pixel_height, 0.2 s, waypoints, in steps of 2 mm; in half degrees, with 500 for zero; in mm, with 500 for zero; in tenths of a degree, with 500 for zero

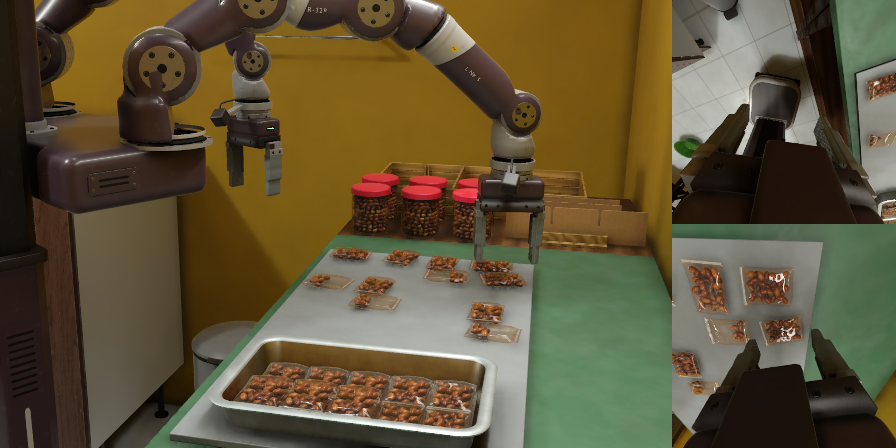R 270 388 1270, -1 100 0, 100 1 -3, 75. L -148 329 1506, 0 100 0, 70 0 -71, 94. Base. Camera 1248, 0 26 97, 100 -1 0

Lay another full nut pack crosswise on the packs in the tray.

R503263422500500500499 L253183460500500500500 B500499500
